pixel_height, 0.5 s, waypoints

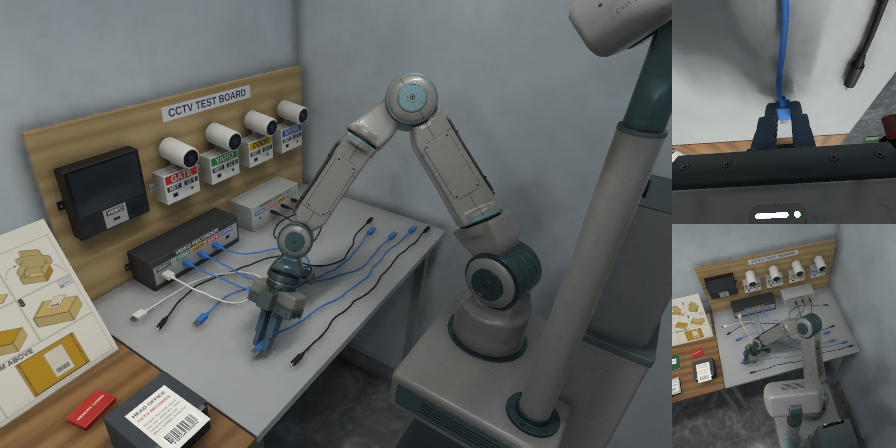R -130 684 680, -29 86 -42, 83 0 -56, 14. Base. Camera 717, 1 51 86, 100 -3 0

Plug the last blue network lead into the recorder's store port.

R240296079500526500486 B500500500
